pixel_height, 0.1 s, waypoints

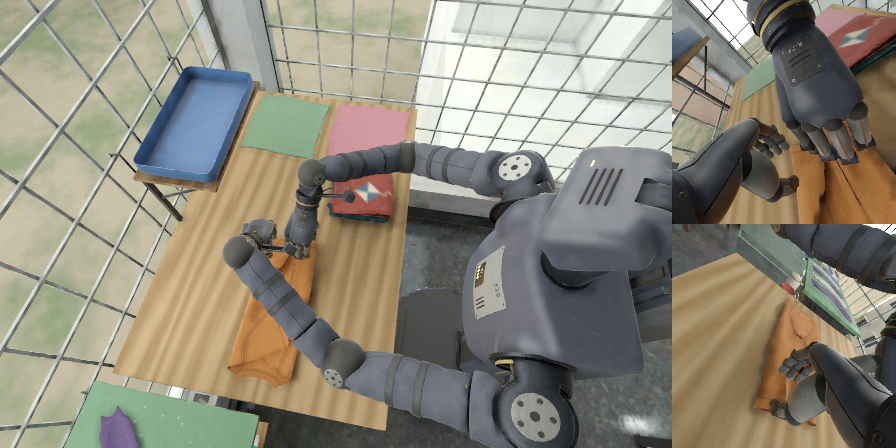R -91 874 383, 0 100 0, -32 0 -95, 40, tips 15 20 124, 21 74 125, 4 74 125, -12 75 122, -28 77 109. L -197 862 381, 1 100 -1, -1 -1 -100, 40, tips 15 -19 124, 21 -74 125, 4 -74 125, -12 -75 122, -27 -77 109. Base. Camera 934, -2 89 46, 100 2 0

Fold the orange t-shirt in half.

R309248039500498500501t500499500i500500500m500500500r500500500l500500500 L272243047501500500500t500500500l500499500 B500500500
